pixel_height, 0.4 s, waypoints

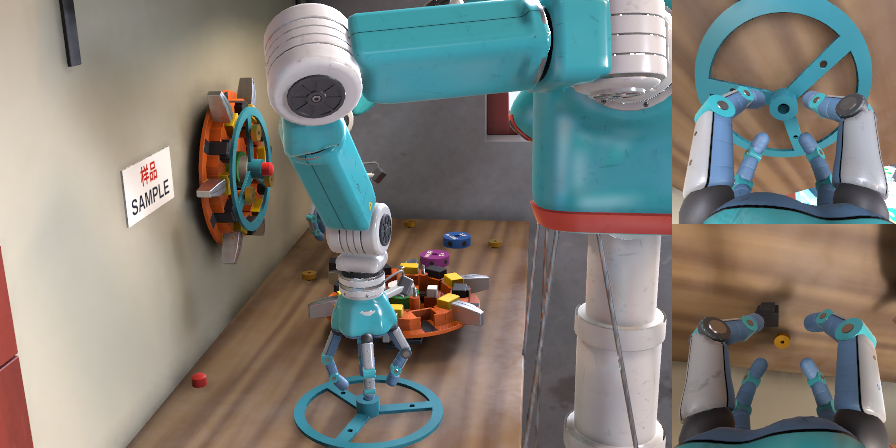R -25 492 1580, 0 100 0, -76 0 -65, 54, tips 0 -34 123, 34 0 123, 0 34 123, -34 0 123. L 17 542 1062, 1 100 1, 100 -1 5, 50, tips 0 32 123, 32 0 124, 0 -31 123, -31 0 123. Base. Camera 592, -1 29 96, 100 5 0

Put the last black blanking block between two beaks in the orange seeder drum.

R333242067500501500501t500500500i501500500m500500500r500500500 L366379050500500500501t500500500i500500500m500500500r500500500 B500500500
